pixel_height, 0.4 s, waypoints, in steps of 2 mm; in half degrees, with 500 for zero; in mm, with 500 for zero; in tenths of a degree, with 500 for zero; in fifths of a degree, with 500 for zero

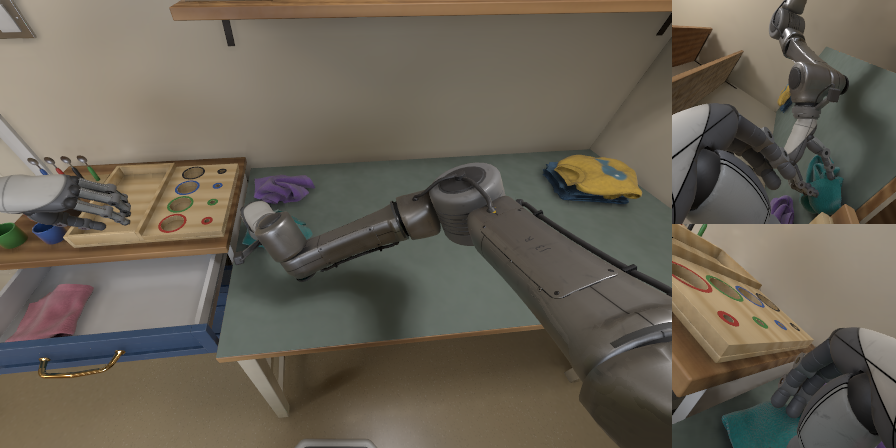R -213 557 505, -19 93 32, -49 -38 79, 35, tips 14 25 134, 25 76 135, 7 77 135, -11 77 131. L -437 389 380, 32 88 35, -92 37 -9, 45, tips 14 -21 134, 25 -81 136, 7 -81 135, -12 -82 131. Base. Head 0 46. Camera 1391, 0 72 69, 100 0 0

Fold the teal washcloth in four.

R256235404490500494499t500501500i500500500m500500500 L108220501500500500501t500500500i500500500m499500500r500500500 B500500500
